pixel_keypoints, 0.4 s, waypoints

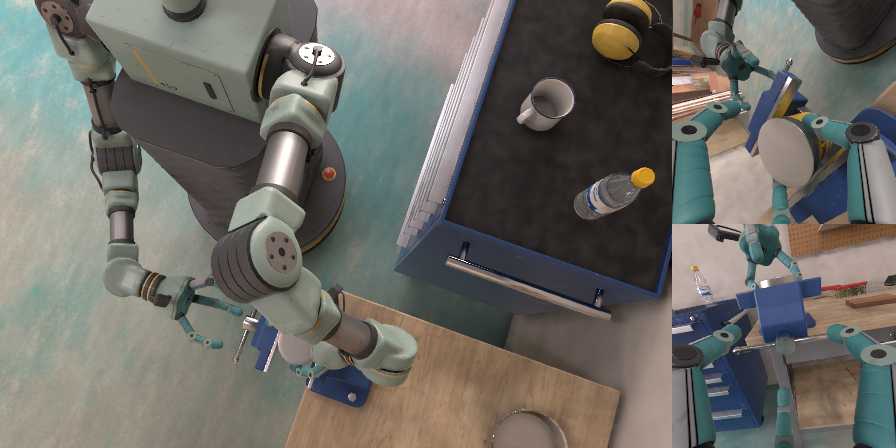R -217 185 1121, 94 33 -6, -27 83 49, 106, tips 0 -61 146, 53 31 147, -53 31 147. L -71 205 1033, -64 1 77, 63 -55 54, 86, tips 0 32 145, 53 -31 147, -48 -36 148. Camera 1186, 1 -20 -98

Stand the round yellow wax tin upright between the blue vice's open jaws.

R339605500399601502389667499t500500500i500500499m500500499 L502678499484629504438697494t500517501i500500500m487497499
